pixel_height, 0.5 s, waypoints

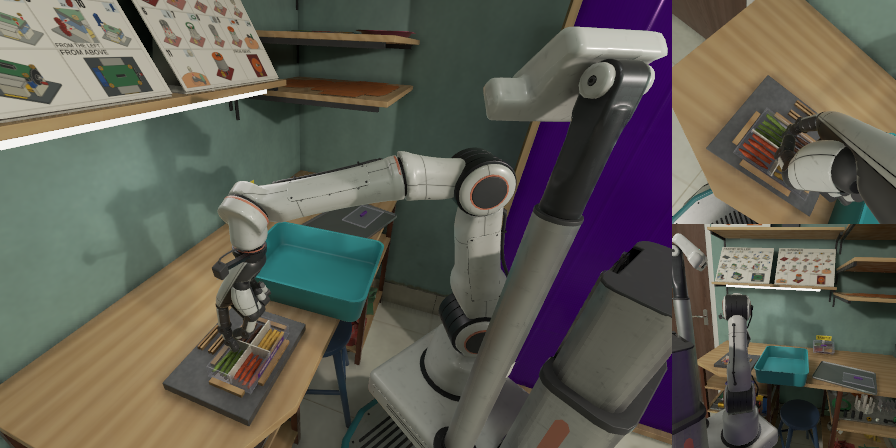R -128 554 481, 51 84 -19, -79 55 28, 0, tips 46 111 134, 41 156 172, 8 57 91, -14 54 83, -31 53 77. Base. Camera 652, 2 49 87, 100 -4 0

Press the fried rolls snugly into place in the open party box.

R264333098500500500500t500500500i500500500m500500500r500500500l500500500 B500500500
